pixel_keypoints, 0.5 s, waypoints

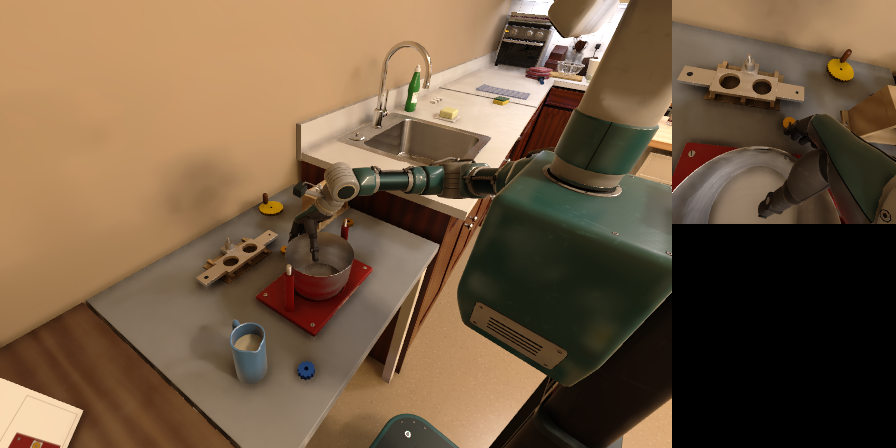R -87 71 867, -12 98 17, -61 -21 76, 96, tips 15 -10 124, 21 103 125, 4 104 126, -12 102 122, -27 99 105. Base. Camera 627, 7 -81 -58

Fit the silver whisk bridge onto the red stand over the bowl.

R471462487t500499500i500500500m500501500r500502500l499503498
